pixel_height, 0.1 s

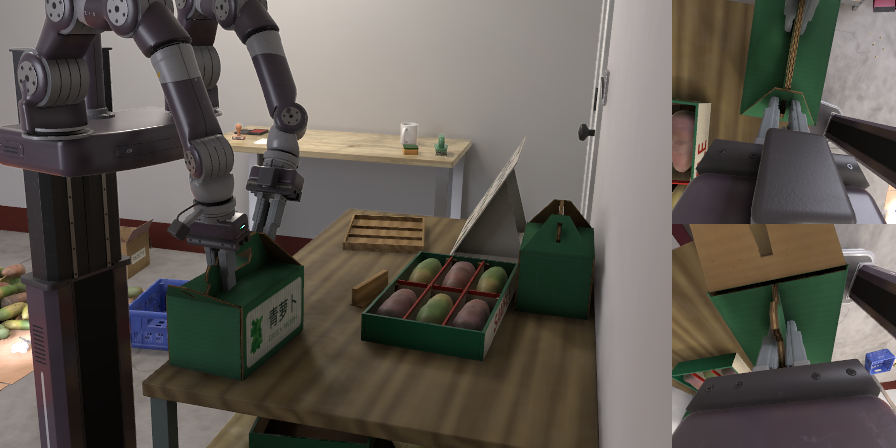R -185 453 1249, 6 99 15, -92 0 38, 11. L -128 406 1385, -20 86 -47, -92 0 38, 17. Base. Camera 599, 0 27 96, 100 -2 0

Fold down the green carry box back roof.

R223282141501500500492 L261234188500500500500 B500500500
